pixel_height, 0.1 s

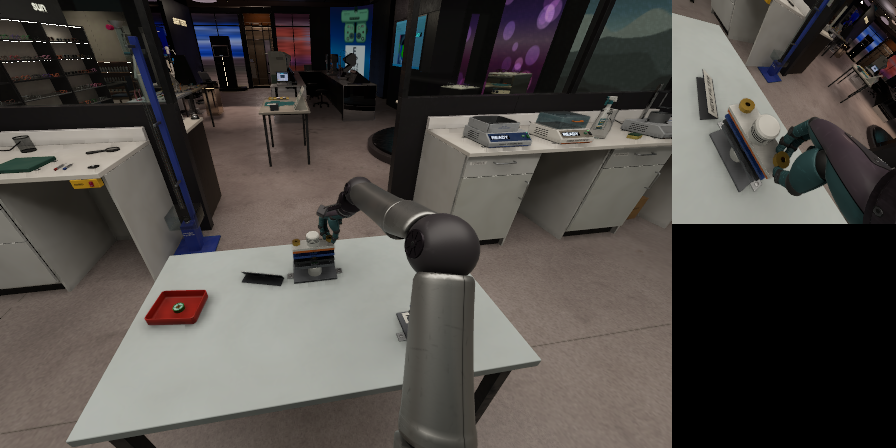R -20 518 715, 0 100 -1, -60 1 80, 18, tips 14 31 123, 24 64 125, 6 64 125, -9 40 64, -21 39 58. Base. Camera 672, 0 54 84, 100 0 0

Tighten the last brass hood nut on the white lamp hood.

R329237154500561500484t503523492i498488496m500488495r500500497l501500497 B500500500
